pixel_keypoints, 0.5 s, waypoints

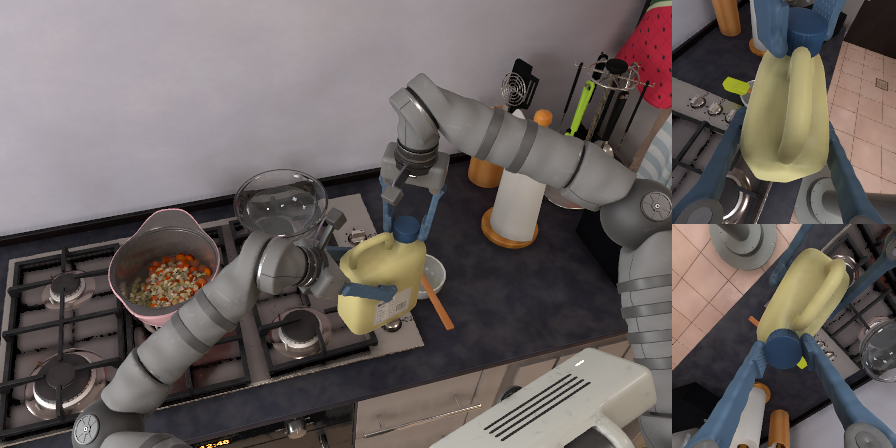R 123 3 1066, 0 68 74, -95 -23 20, 43. L 63 89 1100, 67 12 74, 52 63 -58, 86. Camera 1122, 0 -68 -73

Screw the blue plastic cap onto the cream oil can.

R578427498577522487566486510 L488565499549602501519544498
